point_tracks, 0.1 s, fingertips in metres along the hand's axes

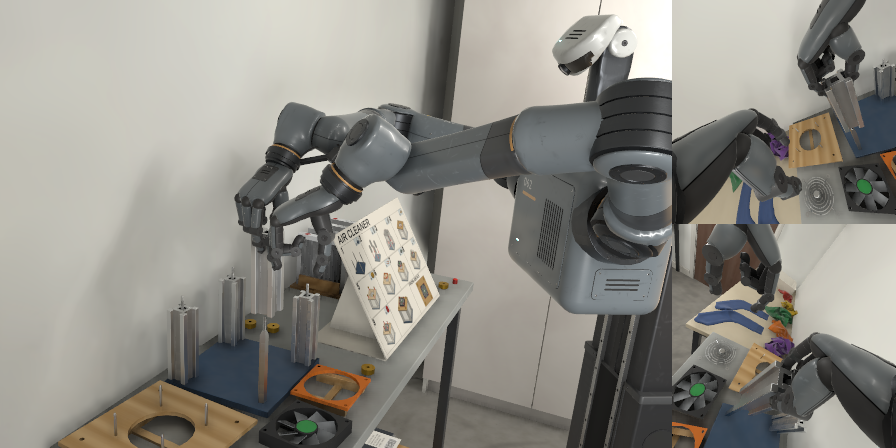R -125 31 1114, -5 96 29, -61 20 -77, 12, tips 17 25 123, 25 62 124, 6 45 64, -14 43 56. L -60 62 967, -6 95 30, 99 9 -7, 31, tips 17 -13 124, 26 -79 125, 6 -43 74, -13 -40 67. Base. Camera 697, 6 -95 -29
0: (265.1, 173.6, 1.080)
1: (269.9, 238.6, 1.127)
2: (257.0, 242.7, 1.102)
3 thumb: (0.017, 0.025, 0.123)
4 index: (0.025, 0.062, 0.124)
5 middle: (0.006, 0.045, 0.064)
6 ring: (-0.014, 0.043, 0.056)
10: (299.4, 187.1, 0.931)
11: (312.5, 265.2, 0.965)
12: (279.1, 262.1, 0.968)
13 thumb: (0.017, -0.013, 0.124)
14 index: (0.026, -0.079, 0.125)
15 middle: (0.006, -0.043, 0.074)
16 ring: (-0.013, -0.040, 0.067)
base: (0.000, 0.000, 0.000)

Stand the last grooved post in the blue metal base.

0: (265.7, 175.2, 1.080)
1: (267.4, 240.9, 1.123)
2: (259.5, 243.3, 1.107)
3 thumb: (0.022, 0.046, 0.117)
4 index: (0.023, 0.043, 0.116)
6 ring: (-0.013, 0.042, 0.056)
10: (299.7, 187.2, 0.931)
11: (312.8, 265.3, 0.964)
12: (279.4, 262.2, 0.968)
13 thumb: (0.016, -0.013, 0.124)
15 middle: (0.006, -0.044, 0.074)
